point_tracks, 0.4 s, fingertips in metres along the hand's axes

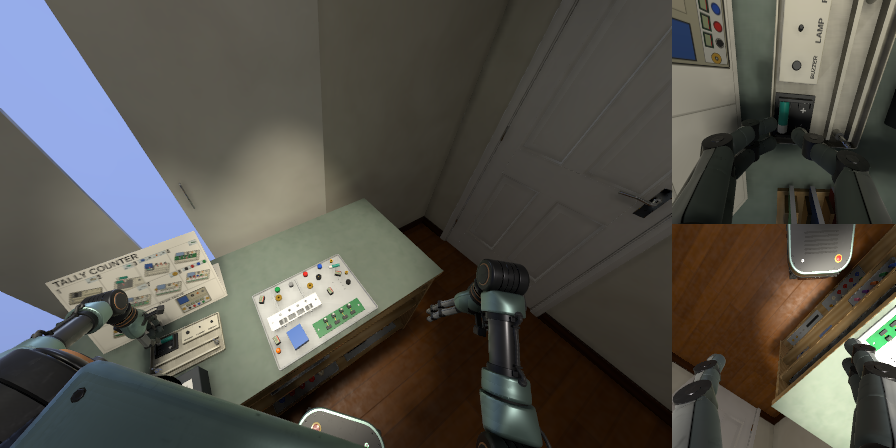R 347 275 639, 0 70 72, -97 -17 16, 126, tips 0 -75 146, 12 74 147, -12 74 147. L -612 379 761, 0 70 72, 51 62 -60, 15, tips 0 17 146, 12 -16 147, -12 -16 146. Base. Head 14 46. Camera 1664, 0 -69 -72
0: (475.5, 300.5, 0.553)
1: (484.2, 325.5, 0.627)
2: (429.9, 313.3, 0.651)
3 thumb: (0.000, -0.075, 0.146)
4 index: (0.012, 0.074, 0.147)
5 middle: (-0.012, 0.074, 0.147)
10: (132.0, 320.9, 0.675)
11: (155.0, 339.4, 0.750)
12: (154.7, 329.8, 0.771)
13 thumb: (0.000, 0.017, 0.146)
14 index: (0.012, -0.016, 0.147)
15 middle: (-0.012, -0.016, 0.146)
base: (0.000, 0.000, 0.000)
head: (0.237, 0.801)

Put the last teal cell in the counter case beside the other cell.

0: (475.7, 300.6, 0.553)
1: (484.2, 325.6, 0.628)
2: (430.0, 313.3, 0.651)
10: (131.5, 320.6, 0.673)
11: (154.6, 339.1, 0.748)
12: (154.4, 329.5, 0.770)
13 thumb: (0.000, 0.017, 0.145)
